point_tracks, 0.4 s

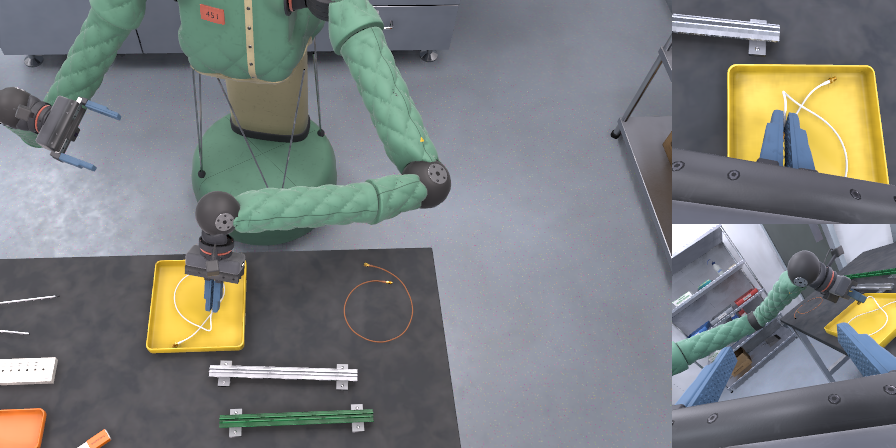R -490 -175 1369, 93 35 -10, -36 91 -20, 110. L -256 168 1359, -13 91 40, -98 -18 8, 4. Camera 1305, 3 -53 -84
0: (50.1, 120.7, 1.382)
1: (114.2, 112.4, 1.383)
2: (87.4, 167.3, 1.356)
10: (214.9, 252.6, 1.311)
11: (206.2, 302.8, 1.360)
12: (217.4, 304.9, 1.358)

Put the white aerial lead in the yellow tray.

0: (50.1, 120.8, 1.382)
1: (114.2, 112.5, 1.383)
2: (87.3, 167.4, 1.356)
10: (220.1, 256.9, 1.344)
11: (215.1, 306.5, 1.393)
12: (224.5, 307.5, 1.392)
